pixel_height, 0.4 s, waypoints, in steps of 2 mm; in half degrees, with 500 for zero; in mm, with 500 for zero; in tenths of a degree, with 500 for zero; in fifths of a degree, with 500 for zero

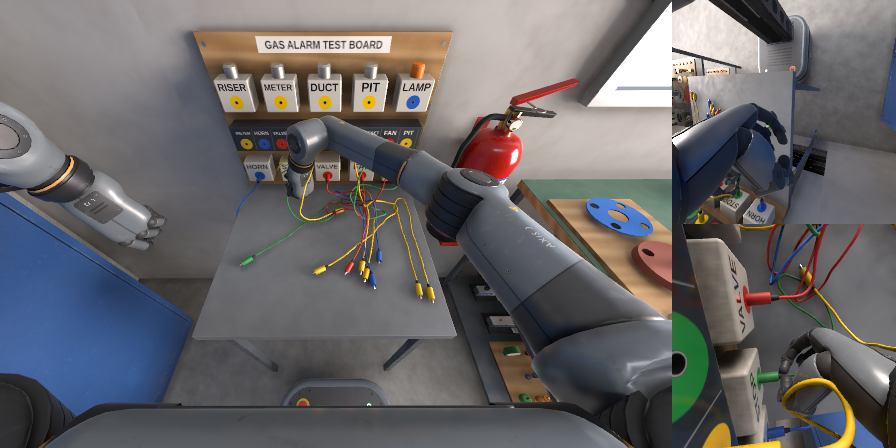R -140 450 546, -63 53 56, 36 85 -40, 0, tips 15 38 108, 24 53 109, 6 44 66, -13 42 58. L -372 325 280, -30 72 62, -63 -64 44, 6, tips 17 -30 107, 25 -63 109, 6 -44 75, -13 -40 67. Base. Head 0 50. Camera 1281, 0 76 65, 100 0 0

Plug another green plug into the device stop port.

R291183416501500500500t505516491i499483490m500500498r500501499 L142221477500500500501t500500500i500500500m500500501r500500500 B500500500
